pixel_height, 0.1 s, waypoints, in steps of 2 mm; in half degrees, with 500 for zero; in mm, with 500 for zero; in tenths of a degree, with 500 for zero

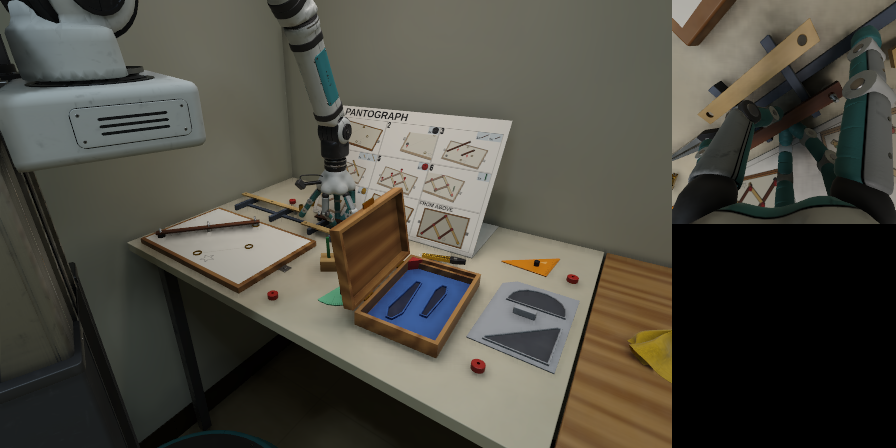R -9 461 998, 0 100 0, 60 0 80, 12, tips 0 -15 146, 100 -33 139, 6 13 146, -6 13 145, -101 -33 139. Base. Camera 1266, -1 43 90, 100 2 0

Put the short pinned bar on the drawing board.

R336216408500500500502t500532475i495502503m488473480r511475481l509503505 B500501500
